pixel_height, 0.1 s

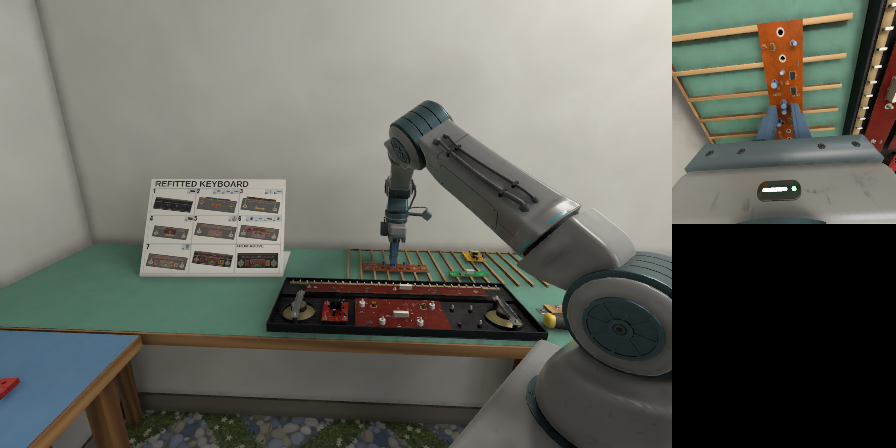R 179 404 921, -1 100 1, -6 0 -100, 20. Base. Camera 445, 0 30 95, 100 -1 0

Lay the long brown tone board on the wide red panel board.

R392259035 B500500500
